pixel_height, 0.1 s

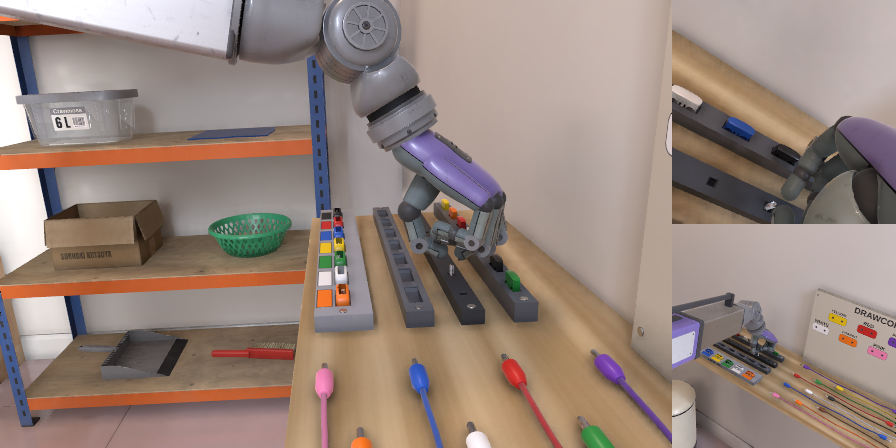R 102 186 486, -14 99 4, 97 14 -19, 0, tips 17 38 104, 19 58 104, 7 36 86, -8 32 78, -18 32 70. Base. Camera 212, -1 28 96, 100 5 0

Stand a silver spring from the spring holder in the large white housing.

R448262026503515514500t500500500i500499500m500500500r500500499l500500500 B500500500
